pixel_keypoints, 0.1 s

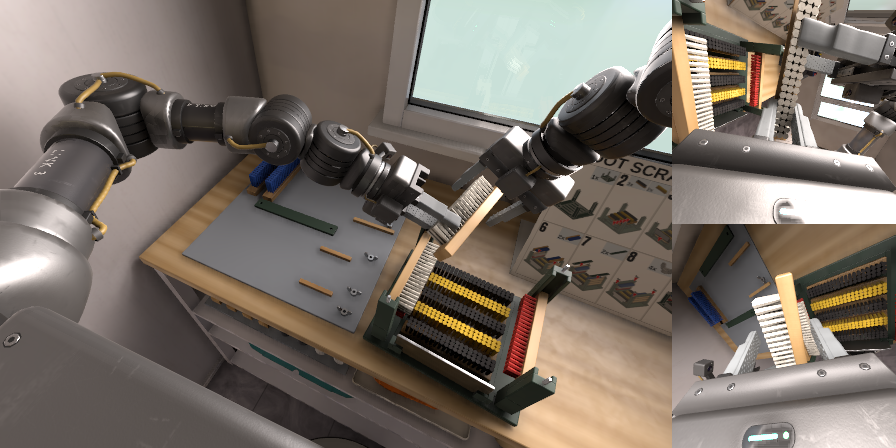R 233 -38 525, -31 39 87, 67 74 -9, 70. L 170 0 493, 86 50 9, 31 -38 -87, 20. Base. Camera 630, 0 -65 -76

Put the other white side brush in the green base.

R702404501628448497650482504 L543439500612495518604502482 B500500500
